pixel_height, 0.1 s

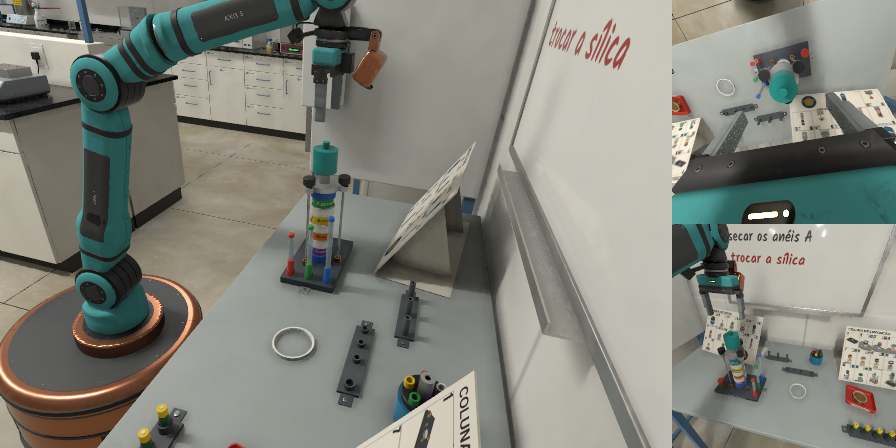R -3 195 847, 0 100 0, 25 0 97, 110. Camera 588, 3 49 87, 100 -7 0

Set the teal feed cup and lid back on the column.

R328106397500500500500
